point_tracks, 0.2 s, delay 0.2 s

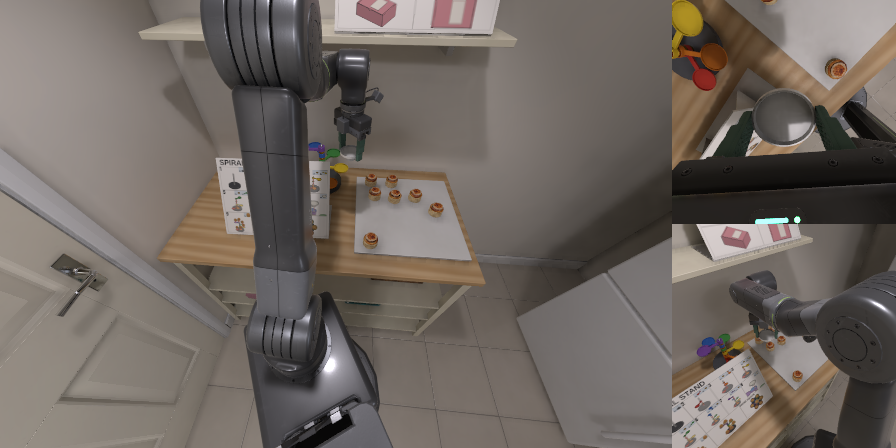R 46 -231 711, 0 64 77, 63 60 -50, 68. Base. Head -24 50. Camera 1578, 0 -64 -77
0: (351.6, 111.8, 0.619)
1: (340.6, 144.5, 0.733)
2: (359.0, 156.6, 0.689)
base: (0.000, 0.000, 0.000)
head: (-0.420, 0.873)

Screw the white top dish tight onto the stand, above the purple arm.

0: (352.9, 121.2, 0.665)
1: (342.8, 150.9, 0.778)
2: (359.2, 161.9, 0.737)
head: (-0.422, 0.871)
